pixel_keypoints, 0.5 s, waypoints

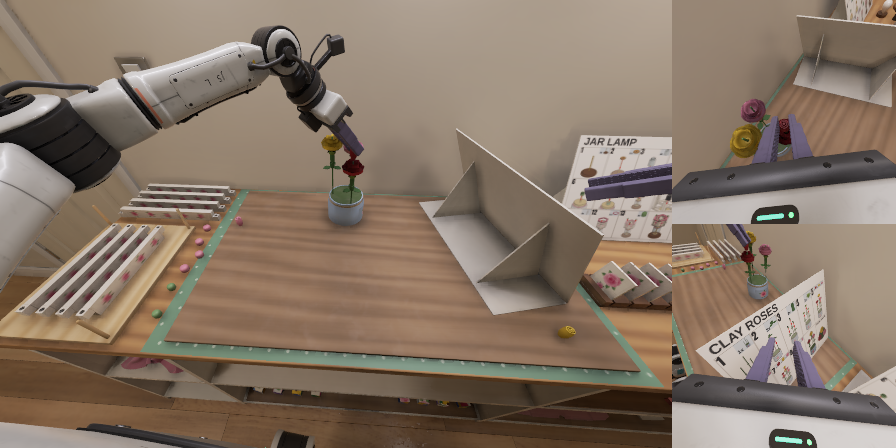R 488 -67 419, -53 8 84, 72 -48 50, 34. L 45 -190 553, 53 30 79, 57 57 -60, 18. Base. Camera 520, 0 -72 -69

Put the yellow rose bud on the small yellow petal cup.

R885534509777551492775525499 L490334501521387505514381497 B500500500
